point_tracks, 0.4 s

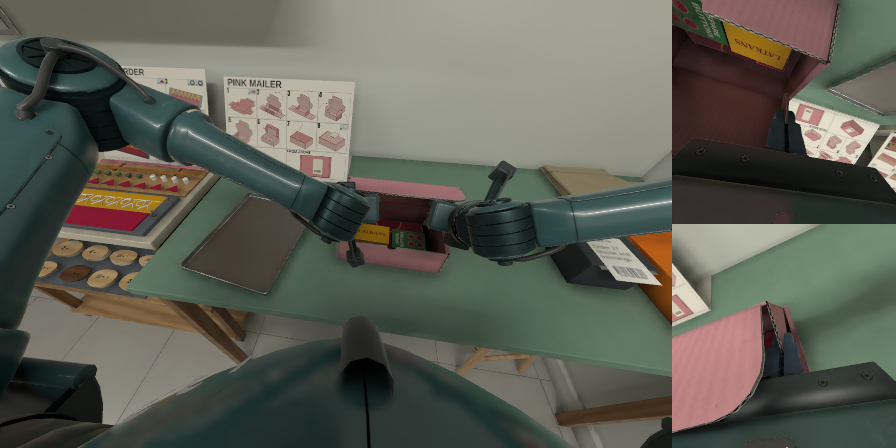R 228 -14 478, 16 -10 98, 96 24 -13, 3. L 29 -42 503, 11 -13 99, -99 -2 11, 2. Base. Head 5 46. Camera 461, 0 -70 -72
0: (467.7, 221.5, 0.360)
1: (438.8, 214.9, 0.480)
2: (450.0, 217.5, 0.477)
10: (344.3, 207.5, 0.384)
11: (343.1, 204.0, 0.504)
12: (353.2, 204.1, 0.501)
base: (0.000, 0.000, 0.000)
head: (0.091, 0.800)

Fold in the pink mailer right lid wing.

0: (467.3, 221.0, 0.361)
1: (433.4, 214.1, 0.482)
2: (454.1, 218.8, 0.476)
10: (344.4, 208.4, 0.386)
11: (343.8, 205.4, 0.505)
12: (352.9, 205.5, 0.503)
